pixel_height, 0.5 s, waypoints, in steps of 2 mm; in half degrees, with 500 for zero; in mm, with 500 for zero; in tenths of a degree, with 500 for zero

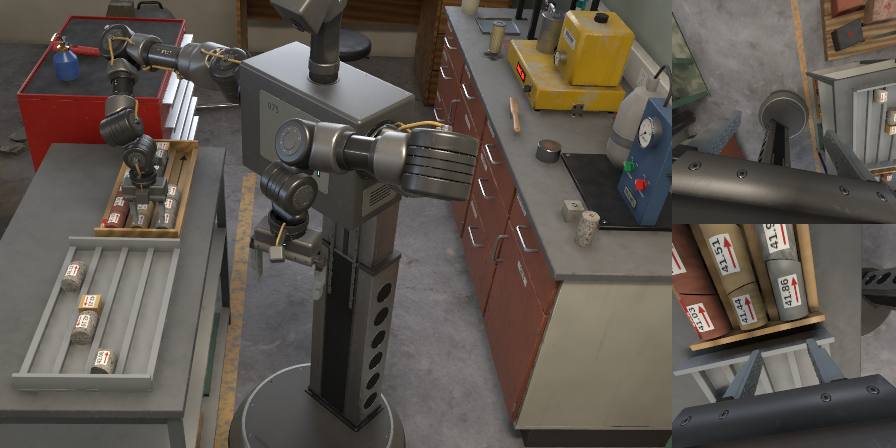R -442 1204 1561, 0 100 0, 100 0 3, 59. L -41 886 978, 0 100 0, -92 0 40, 110. Base. Camera 2128, 3 61 79, 100 -5 0

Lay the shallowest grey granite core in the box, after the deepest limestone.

R126268462500500500500 L286281621500500500500 B500500500
